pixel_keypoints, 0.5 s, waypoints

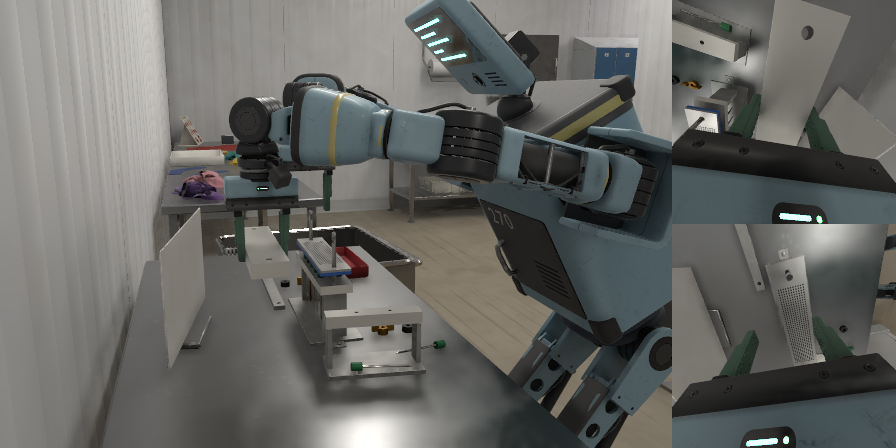R -59 -37 1198, 1 98 22, 97 -6 23, 72. L -117 45 948, 0 97 23, -97 5 -23, 56. Base. Camera 449, -1 -98 -22

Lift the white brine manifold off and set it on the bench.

R484439479461531479507526480 L425546524408654525447649522 B500500500
